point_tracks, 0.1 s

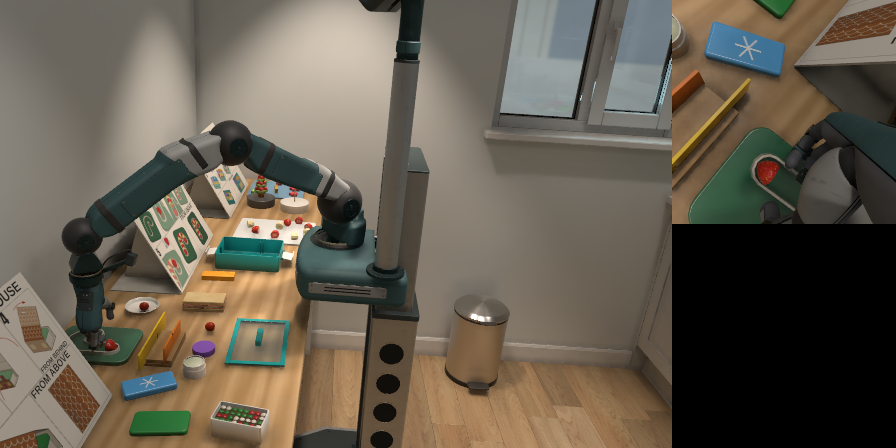R -503 232 1270, 0 53 85, -11 84 -53, 24, tips 16 18 112, 17 70 106, 6 44 74. Base. Camera 1621, 6 -93 -36
0: (85.7, 306.2, 1.169)
1: (108.7, 319.5, 1.282)
2: (102.4, 338.3, 1.259)
3: (0.016, 0.018, 0.112)
4: (0.017, 0.070, 0.106)
5: (0.006, 0.044, 0.074)
base: (0.000, 0.000, 0.000)

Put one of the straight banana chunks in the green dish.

0: (91.0, 294.6, 1.175)
1: (113.7, 308.1, 1.289)
2: (107.1, 327.8, 1.264)
3: (0.016, 0.017, 0.107)
4: (0.017, 0.074, 0.107)
5: (0.006, 0.044, 0.075)
